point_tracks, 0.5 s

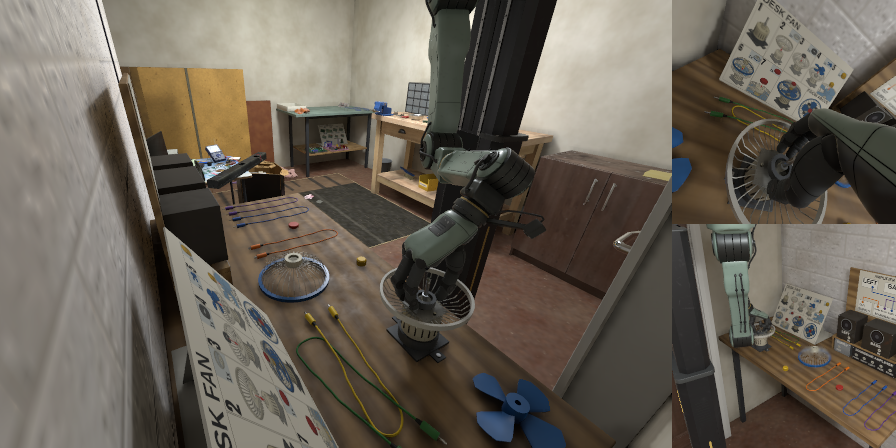R 175 138 588, -3 89 46, -96 10 -26, 45, tips 20 24 149, 31 88 150, 8 88 150, -14 49 74. Camera 1301, 3 -89 -46
0: (436.7, 240.7, 0.533)
1: (440.0, 291.4, 0.596)
2: (410.3, 296.9, 0.579)
3: (0.020, 0.024, 0.149)
4: (0.031, 0.088, 0.150)
5: (0.008, 0.088, 0.150)
6: (-0.014, 0.049, 0.074)

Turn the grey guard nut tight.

0: (435.8, 240.3, 0.535)
1: (431.1, 285.6, 0.612)
2: (418.1, 302.9, 0.566)
3: (0.019, 0.024, 0.149)
4: (0.031, 0.089, 0.150)
6: (-0.014, 0.048, 0.080)
